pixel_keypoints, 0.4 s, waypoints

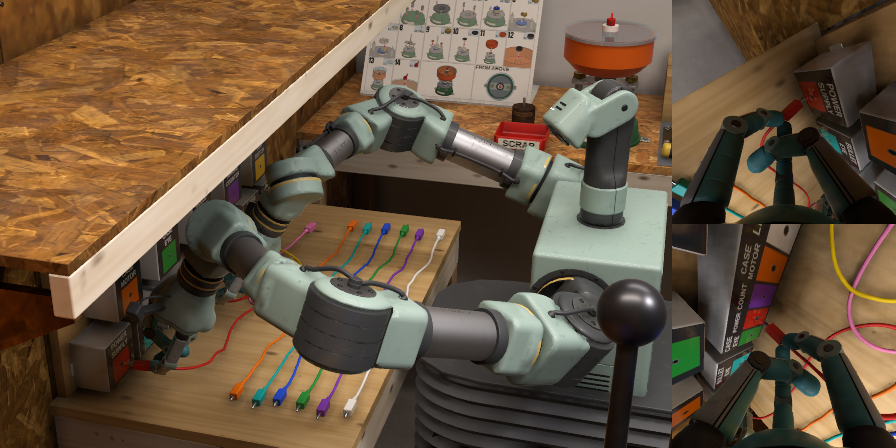R -188 112 1668, -53 73 43, 78 62 -10, 13, tips 0 28 101, 7 2 145, -7 2 143. L -255 193 1481, -45 76 47, -86 -51 0, 14, tips 0 -28 100, 7 -4 143, -7 -3 143. Base. Camera 846, -1 -91 -42

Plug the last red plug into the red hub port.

R414524505372600503381611504t500500500i492500496m509498495 L348614499312697502323708502t500500500i494500498m508501495 B500500500
